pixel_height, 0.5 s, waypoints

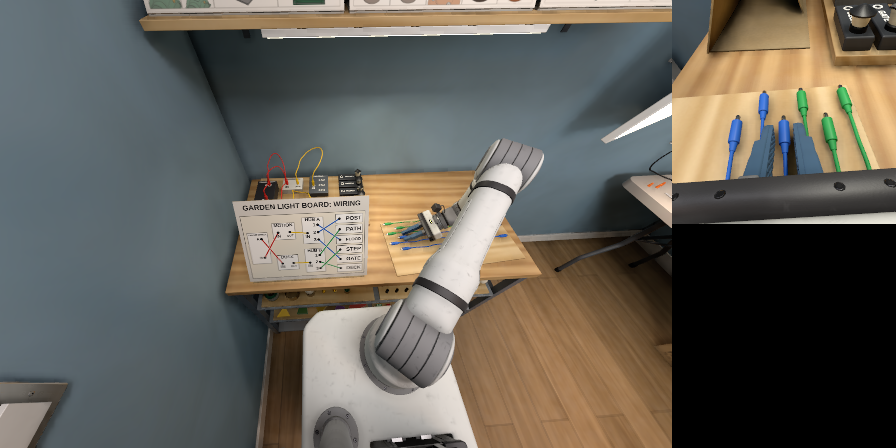R 281 751 497, -84 53 -13, -16 0 99, 19. Base. Camera 772, 0 80 59, 100 0 0

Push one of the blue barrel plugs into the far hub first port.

R405235020500500500481 B500500500
